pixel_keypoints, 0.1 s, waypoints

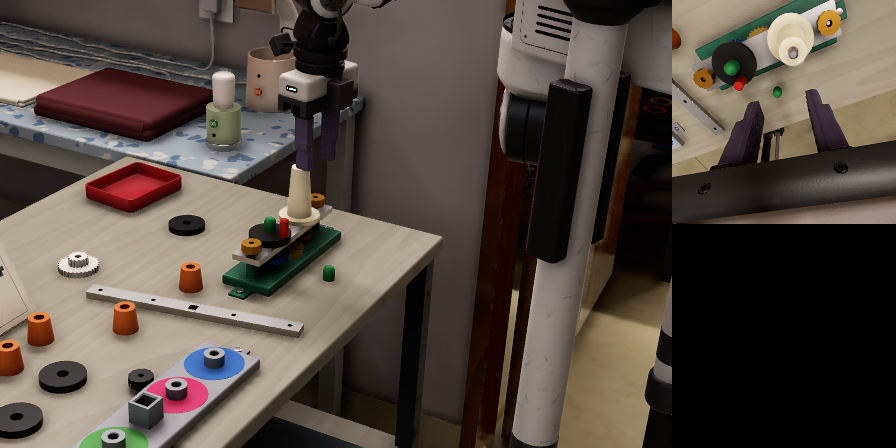R -26 -91 1493, -5 90 43, 61 -31 73, 40. Base. Camera 716, 4 -90 -43

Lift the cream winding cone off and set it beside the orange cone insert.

R471251516454387516481369516 B501500500
